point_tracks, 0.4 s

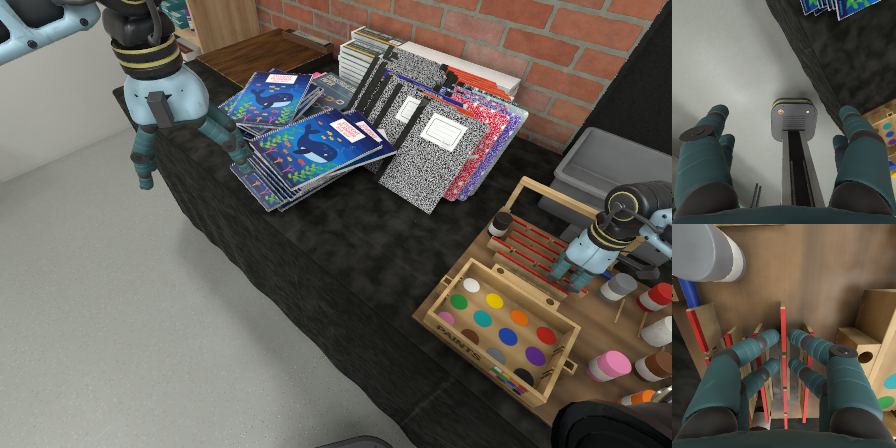R 465 109 655, 0 63 77, -70 56 -46, 8, tips 19 -12 131, 19 12 131, -19 13 131, -19 -13 131. L -192 -82 442, 0 63 78, 98 -17 14, 112, tips 19 66 131, 19 -66 131, -19 -66 131, -19 66 131. Base. Camera 622, 0 -63 -78
0: (599.1, 241.8, 0.562)
1: (564.2, 271.9, 0.661)
2: (559.0, 280.6, 0.649)
3: (0.019, -0.012, 0.131)
4: (0.019, 0.012, 0.131)
5: (-0.019, 0.013, 0.131)
6: (-0.019, -0.013, 0.131)
10: (159.7, 78.9, 0.349)
11: (244.8, 157.3, 0.451)
12: (146.3, 170.7, 0.434)
13: (0.019, 0.066, 0.131)
14: (0.019, -0.066, 0.131)
15: (-0.019, -0.066, 0.131)
16: (-0.019, 0.066, 0.131)
base: (0.000, 0.000, 0.000)

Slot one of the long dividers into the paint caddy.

0: (598.9, 242.2, 0.563)
1: (563.4, 273.0, 0.661)
2: (559.4, 279.8, 0.651)
3: (0.019, -0.008, 0.131)
4: (0.019, 0.007, 0.131)
5: (-0.019, 0.008, 0.131)
6: (-0.019, -0.008, 0.131)
10: (159.5, 78.9, 0.349)
11: (244.7, 157.2, 0.451)
12: (146.3, 170.7, 0.434)
base: (0.000, 0.000, 0.001)
